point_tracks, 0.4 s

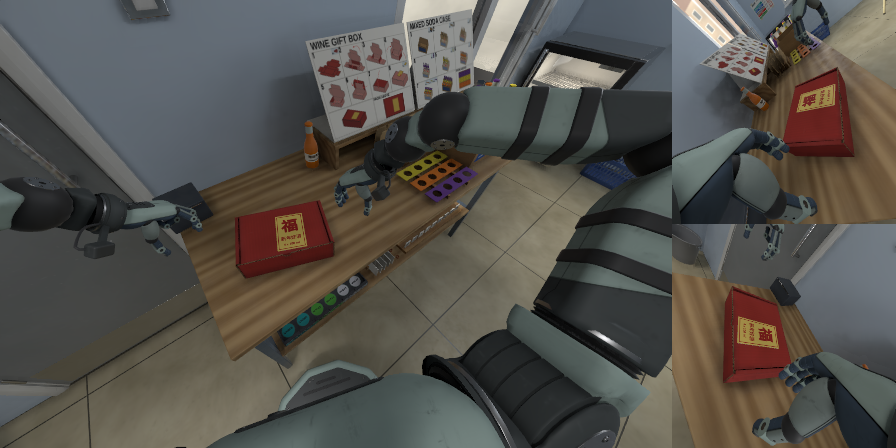R 41 -41 523, 7 69 72, -83 -36 43, 55, tips 13 6 104, 18 73 105, 3 73 105, -11 73 102. L -325 30 471, 7 66 75, -48 68 -56, 60, tips 13 -3 104, 20 -75 105, 5 -76 105, -8 -34 55. Base. Camera 1366, 0 -62 -79
0: (351.5, 159.3, 0.437)
1: (366.7, 210.8, 0.507)
2: (339.2, 200.4, 0.539)
3: (0.013, 0.006, 0.104)
4: (0.018, 0.073, 0.105)
5: (0.003, 0.073, 0.105)
6: (-0.011, 0.073, 0.102)
10: (139.3, 193.8, 0.381)
11: (163.3, 251.4, 0.448)
12: (196.3, 224.3, 0.493)
13: (0.013, -0.003, 0.104)
14: (0.020, -0.075, 0.105)
15: (0.005, -0.076, 0.105)
16: (-0.008, -0.034, 0.055)
base: (0.000, 0.000, 0.000)

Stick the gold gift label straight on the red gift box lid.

done
